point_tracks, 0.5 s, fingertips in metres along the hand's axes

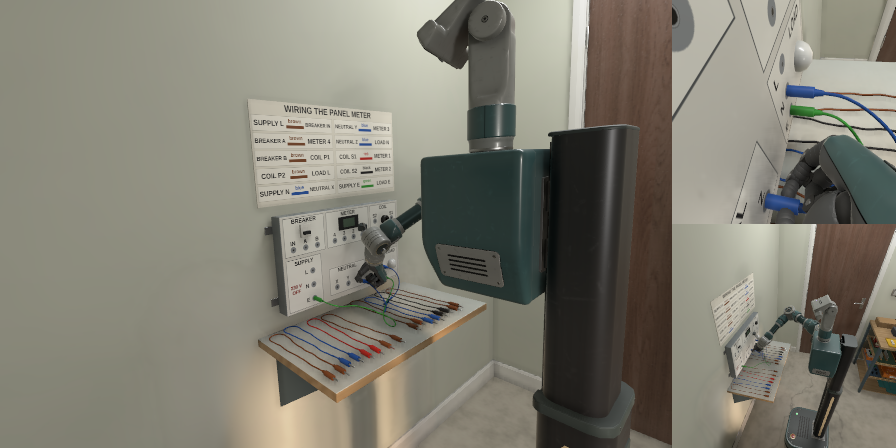R 87 208 1196, -56 72 42, 76 24 61, 0, tips 15 36 105, 18 57 108, 7 45 63, -10 43 55, -22 42 51. Base. Camera 474, -6 -99 -15
0: (381.1, 259.4, 1.146)
1: (357.9, 282.2, 1.190)
2: (362.0, 282.9, 1.202)
3 thumb: (0.015, 0.036, 0.105)
4 index: (0.018, 0.057, 0.108)
5 middle: (0.007, 0.045, 0.063)
6 ring: (-0.010, 0.043, 0.055)
7 little: (-0.022, 0.042, 0.051)
base: (0.000, 0.000, 0.000)

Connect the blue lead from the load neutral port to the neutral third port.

0: (378.6, 258.3, 1.154)
1: (355.5, 280.8, 1.198)
2: (359.6, 281.5, 1.211)
3 thumb: (0.021, 0.059, 0.090)
4 index: (0.023, 0.035, 0.092)
5 middle: (0.007, 0.045, 0.062)
base: (0.000, 0.000, 0.001)
